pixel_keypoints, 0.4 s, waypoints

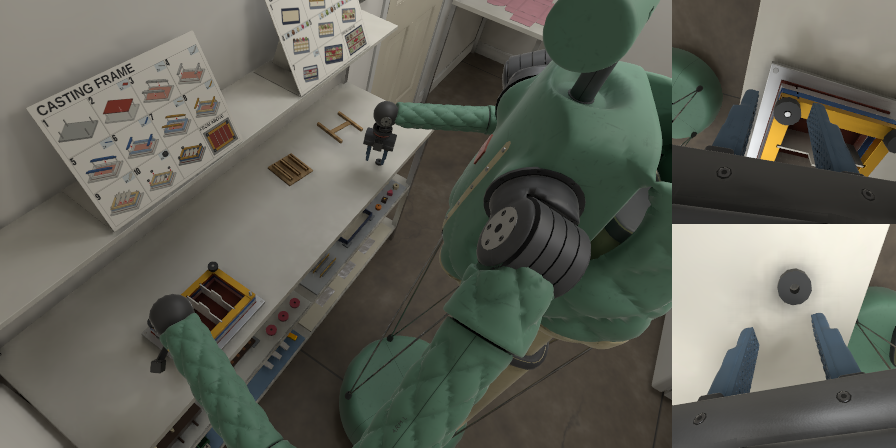R 149 -246 1714, -11 63 77, 96 27 -8, 48. L -362 318 1101, -11 62 78, -86 -45 24, 45. Base. Camera 2027, 12 -62 -78

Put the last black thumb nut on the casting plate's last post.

R549361512534394512552400512 L343662500341683500362704500 B500500500
